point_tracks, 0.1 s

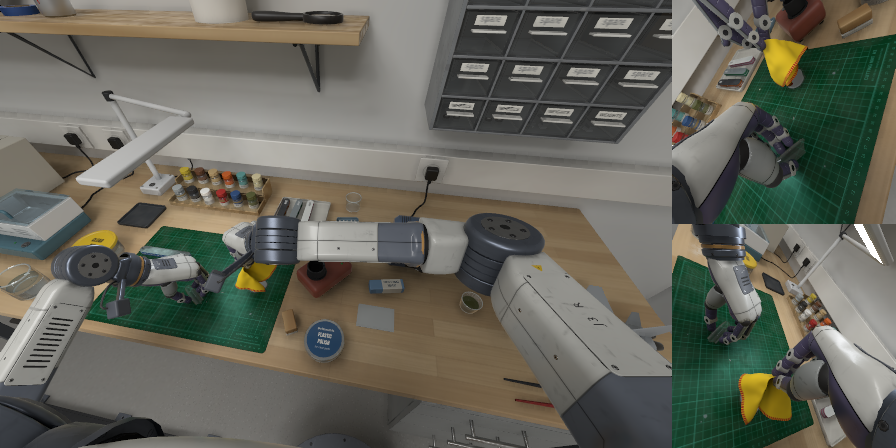R -205 84 571, -16 59 79, -73 -61 31, 0, tips 14 39 125, 22 48 125, 6 49 126, -12 47 121, -28 88 110. L -337 168 611, 0 70 71, -77 45 -45, 16, tips 15 -27 124, 21 -59 125, 4 -56 125, -13 -52 122, -28 -54 109. Camera 572, 0 -70 -71
0: (235.5, 230.3, 0.475)
1: (246.3, 263.5, 0.568)
2: (240.9, 257.6, 0.574)
3: (0.014, 0.039, 0.125)
4: (0.022, 0.048, 0.125)
5: (0.006, 0.049, 0.126)
6: (-0.012, 0.047, 0.121)
7: (-0.028, 0.088, 0.110)
10: (172.3, 263.5, 0.526)
11: (187.2, 297.2, 0.603)
12: (202.5, 288.5, 0.620)
13: (0.015, -0.027, 0.124)
14: (0.021, -0.059, 0.125)
15: (0.004, -0.056, 0.125)
16: (-0.013, -0.052, 0.122)
17: (-0.028, -0.054, 0.109)

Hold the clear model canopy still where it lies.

0: (235.4, 230.4, 0.475)
1: (246.3, 263.5, 0.568)
2: (240.8, 257.6, 0.574)
3: (0.020, 0.075, 0.106)
4: (0.018, 0.028, 0.115)
5: (0.005, 0.039, 0.120)
7: (-0.028, 0.089, 0.110)
10: (172.5, 263.8, 0.527)
11: (190.8, 295.4, 0.608)
12: (199.3, 290.6, 0.617)
13: (0.016, -0.036, 0.122)
14: (0.021, -0.057, 0.124)
15: (0.004, -0.056, 0.124)
16: (-0.013, -0.054, 0.122)
17: (-0.027, -0.056, 0.109)
